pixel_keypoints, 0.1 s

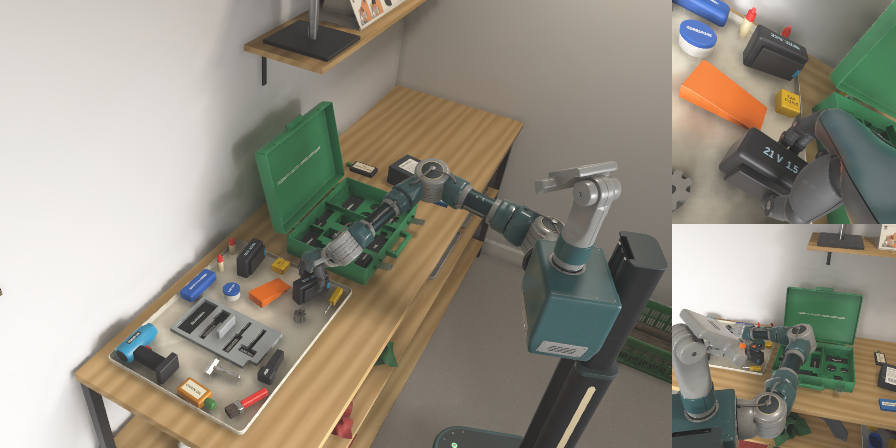R -69 165 1746, -8 78 62, -63 -52 57, 44, tips 15 15 124, 24 74 126, 6 75 125, -10 40 65, -21 39 59. Base. Camera 1284, 7 -78 -62

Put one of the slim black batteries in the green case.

R477537500480590503471577497t503530493i498487497m500488496r500500497l500500497
